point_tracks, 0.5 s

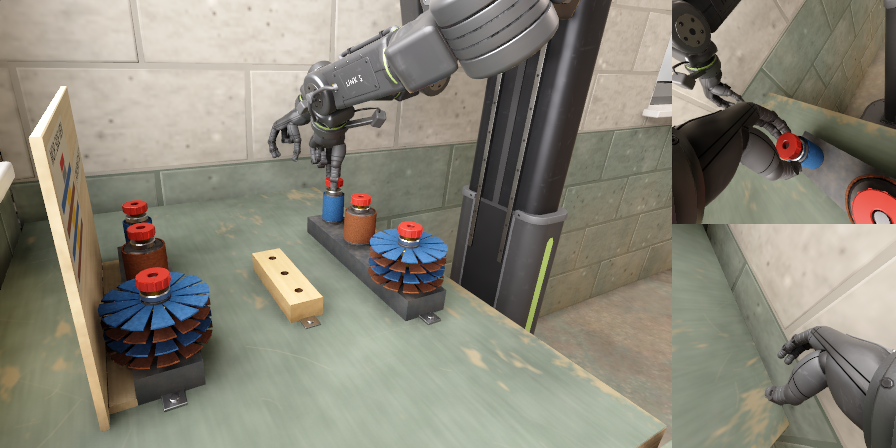R -123 -168 1018, -6 91 40, -87 -25 43, 41, tips 12 12 104, 20 66 105, 5 66 105, -8 34 56, -18 33 50. L -4 -82 805, -3 93 36, 6 36 -93, 37, tips 11 -14 104, 21 -64 105, 5 -63 105, -8 -36 47, -18 -35 43. Base. Camera 358, 4 -92 -39
0: (285.0, 102.8, 0.969)
1: (294.8, 156.0, 1.004)
2: (274.2, 151.6, 1.031)
3: (0.012, 0.012, 0.104)
4: (0.020, 0.066, 0.105)
5: (0.005, 0.066, 0.105)
6: (-0.008, 0.034, 0.056)
7: (-0.018, 0.033, 0.050)
10: (334.7, 116.1, 0.761)
11: (333.6, 184.3, 0.778)
12: (332.0, 176.4, 0.831)
13: (0.011, -0.014, 0.104)
14: (0.021, -0.064, 0.105)
15: (0.005, -0.063, 0.105)
16: (-0.008, -0.036, 0.047)
17: (-0.018, -0.035, 0.043)
base: (0.000, 0.000, 0.000)

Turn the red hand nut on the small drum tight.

0: (285.1, 102.7, 0.969)
1: (294.9, 156.0, 1.004)
2: (274.4, 151.6, 1.030)
5: (0.005, 0.065, 0.105)
7: (-0.018, 0.032, 0.050)
10: (335.4, 114.6, 0.757)
11: (346.0, 181.2, 0.792)
12: (320.0, 176.2, 0.815)
13: (0.012, -0.015, 0.104)
14: (0.020, -0.063, 0.105)
16: (-0.008, -0.034, 0.050)
17: (-0.018, -0.034, 0.046)
